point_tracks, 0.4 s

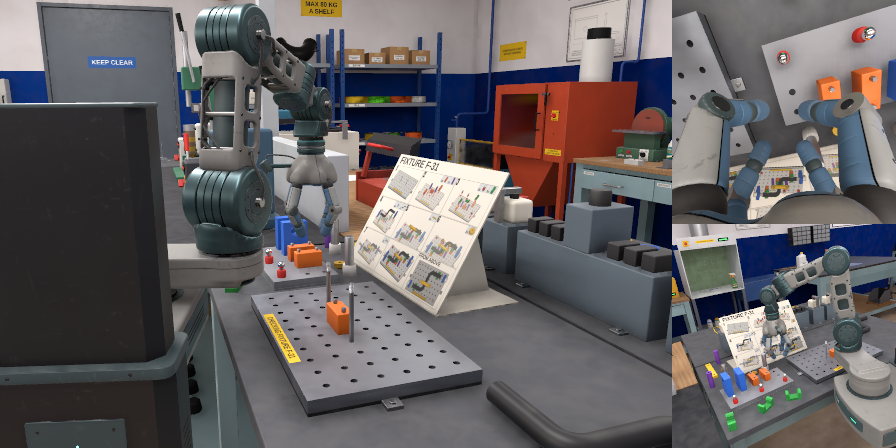R -51 6 1211, 1 98 20, 64 -16 75, 51, tips 0 -35 158, 34 0 157, 0 35 157, -35 0 158. Base. Camera 401, -1 -98 -22
0: (310.7, 170.8, 1.187)
1: (300.6, 228.4, 1.185)
2: (322.3, 223.0, 1.238)
3: (0.000, -0.035, 0.158)
4: (0.034, 0.000, 0.157)
5: (0.000, 0.035, 0.157)
6: (-0.035, 0.000, 0.158)
base: (0.000, 0.000, 0.000)

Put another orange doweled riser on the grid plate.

0: (306.3, 181.0, 1.262)
1: (300.1, 235.7, 1.257)
2: (314.4, 229.1, 1.319)
4: (0.035, 0.000, 0.157)
5: (0.000, 0.035, 0.158)
